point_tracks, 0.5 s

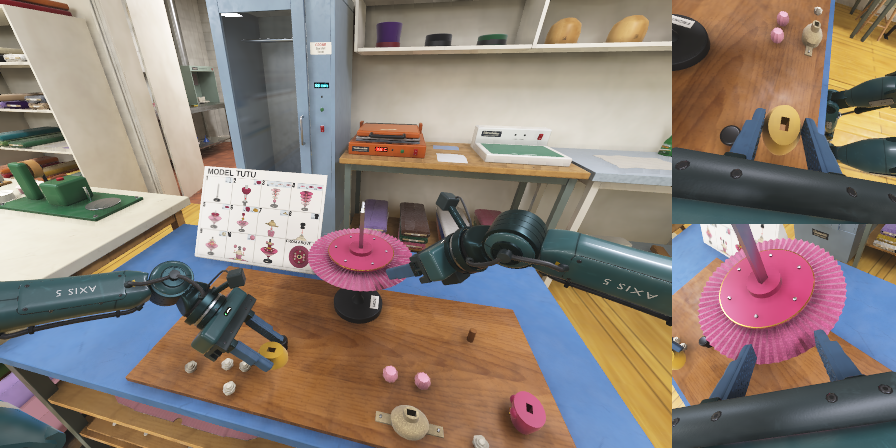R 139 82 524, -46 30 84, 79 -30 54, 68. L -119 230 483, 75 63 20, -17 48 -86, 43. Base. Camera 526, 0 -87 -49
0: (456.6, 251.8, 0.423)
1: (390.3, 273.5, 0.500)
2: (419.3, 256.4, 0.547)
10: (213.8, 312.4, 0.458)
11: (262.5, 365.9, 0.456)
12: (275.7, 335.2, 0.510)
base: (0.000, 0.000, 0.000)

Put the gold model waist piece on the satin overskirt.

0: (496.1, 263.1, 0.427)
1: (425.2, 297.4, 0.473)
2: (436.1, 270.0, 0.539)
10: (227.3, 288.3, 0.427)
11: (290.0, 325.3, 0.458)
12: (288.6, 302.8, 0.503)
